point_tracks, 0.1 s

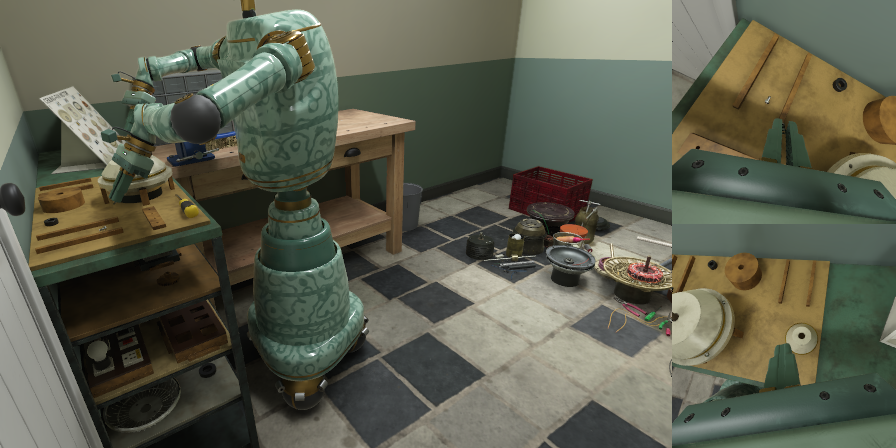R -680 -315 1352, -30 95 -7, -81 -22 55, 0. L -545 -70 1021, -44 90 3, -70 -37 61, 8. Base. Camera 1237, -5 -91 -42
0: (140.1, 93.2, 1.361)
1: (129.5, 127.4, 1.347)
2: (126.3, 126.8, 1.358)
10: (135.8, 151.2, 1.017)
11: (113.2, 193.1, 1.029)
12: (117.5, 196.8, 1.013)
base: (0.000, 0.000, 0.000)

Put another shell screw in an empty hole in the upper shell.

10: (124.3, 144.3, 1.012)
11: (111.5, 189.2, 1.039)
12: (116.6, 192.3, 1.027)
